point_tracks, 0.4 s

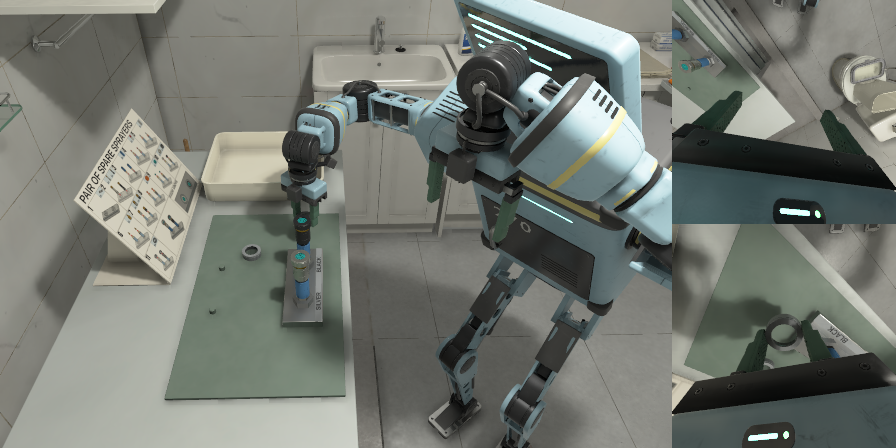R -78 -18 1297, 1 76 64, 78 40 -48, 48. L 190 -18 741, 0 77 64, 66 48 -58, 110. Base. Camera 912, 0 -77 -64
0: (302.3, 177.5, 1.219)
1: (294.7, 210.8, 1.313)
2: (314.5, 221.1, 1.280)
10: (479.4, 139.5, 0.664)
11: (502.3, 232.7, 0.703)
12: (430.7, 191.2, 0.778)
base: (0.000, 0.000, 0.000)

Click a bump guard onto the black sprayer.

0: (301.0, 159.6, 1.172)
1: (296.0, 195.5, 1.265)
2: (310.8, 205.9, 1.233)
10: (479.3, 139.5, 0.664)
11: (502.1, 232.6, 0.703)
12: (430.6, 191.2, 0.779)
